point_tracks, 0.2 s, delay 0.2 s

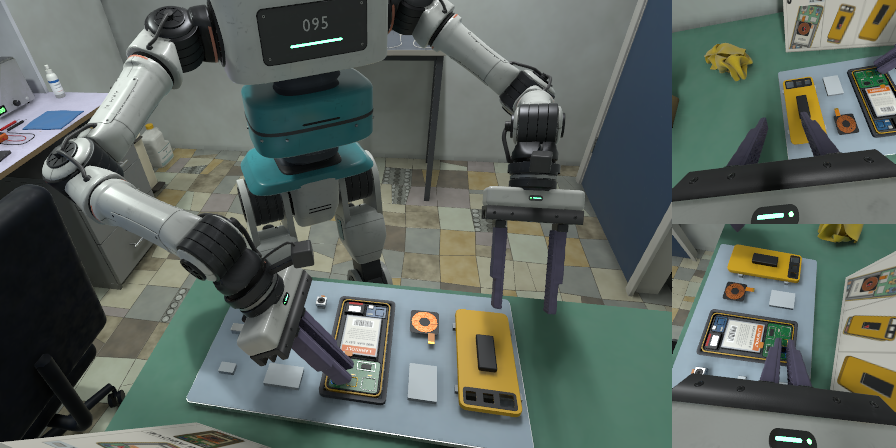R 7 206 603, 58 69 43, -18 62 -76, 11. L 274 115 623, -7 100 2, -98 -7 18, 62. Base. Camera 585, -6 -78 -62
0: (286.8, 318.0, 0.551)
1: (342.0, 358.9, 0.614)
2: (338.4, 378.0, 0.591)
10: (528.5, 219.5, 0.620)
11: (492.9, 298.3, 0.630)
12: (552.2, 304.1, 0.615)
base: (0.000, 0.000, 0.000)

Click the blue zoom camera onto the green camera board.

0: (283.3, 322.4, 0.556)
1: (337.8, 365.7, 0.615)
2: (335.3, 378.2, 0.600)
10: (528.4, 219.5, 0.620)
11: (492.8, 298.3, 0.630)
12: (552.2, 304.1, 0.615)
